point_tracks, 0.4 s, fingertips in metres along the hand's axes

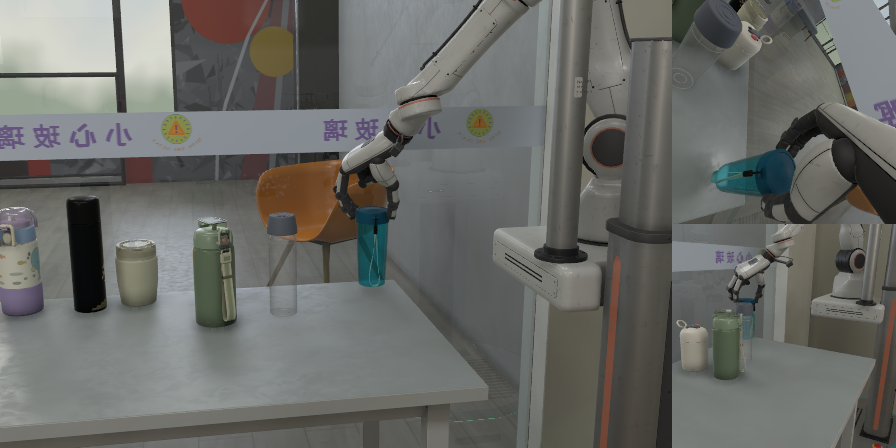R 78 -32 1765, 15 85 51, -91 -8 41, 68, tips 22 19 177, 34 107 178, 9 110 178, -14 61 79, -31 59 72. Camera 541, 0 -98 -22
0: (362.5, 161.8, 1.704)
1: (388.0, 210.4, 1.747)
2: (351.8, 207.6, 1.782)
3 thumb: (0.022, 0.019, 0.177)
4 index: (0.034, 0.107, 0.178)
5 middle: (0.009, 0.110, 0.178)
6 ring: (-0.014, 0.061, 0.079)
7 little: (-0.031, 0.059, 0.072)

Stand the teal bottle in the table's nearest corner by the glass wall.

0: (362.0, 166.3, 1.706)
1: (384.1, 214.5, 1.753)
2: (353.9, 211.8, 1.783)
3 thumb: (0.023, 0.047, 0.172)
4 index: (0.032, 0.094, 0.175)
5 middle: (0.009, 0.094, 0.174)
7 little: (-0.030, 0.059, 0.072)
